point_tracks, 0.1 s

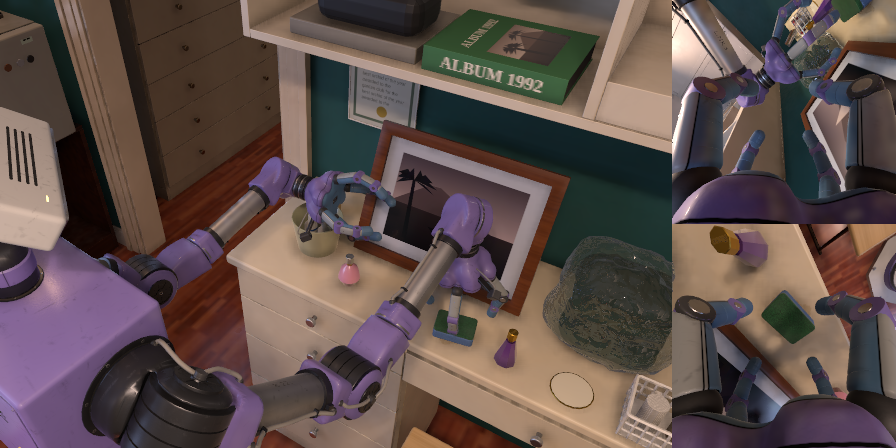R 285 184 1314, 10 74 67, -93 -17 32, 119, tips 0 -70 179, 70 0 179, 0 69 179, -70 0 179. L 95 -20 1308, 87 35 -35, -5 77 64, 100, tips 0 60 179, 59 0 179, 0 -59 179, -59 0 179. Camera 1937, 1 -77 -64
0: (461.9, 267.5, 1.233)
1: (490.3, 309.9, 1.292)
2: (429.3, 297.0, 1.336)
3: (0.000, -0.070, 0.179)
4: (0.070, 0.000, 0.179)
5: (0.000, 0.069, 0.179)
6: (-0.070, 0.000, 0.179)
10: (330.8, 196.9, 1.350)
11: (374.0, 234.2, 1.346)
12: (379.1, 193.3, 1.270)
13: (0.000, 0.060, 0.179)
14: (0.059, 0.000, 0.179)
15: (0.000, -0.059, 0.179)
16: (-0.059, 0.000, 0.179)

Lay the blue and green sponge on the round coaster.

0: (461.8, 267.5, 1.233)
1: (490.3, 309.9, 1.291)
2: (429.2, 296.9, 1.336)
6: (-0.069, 0.000, 0.179)
10: (330.8, 196.9, 1.349)
11: (374.0, 234.2, 1.346)
12: (379.2, 193.4, 1.269)
14: (0.060, 0.000, 0.179)
15: (0.000, -0.060, 0.179)
16: (-0.060, 0.000, 0.179)
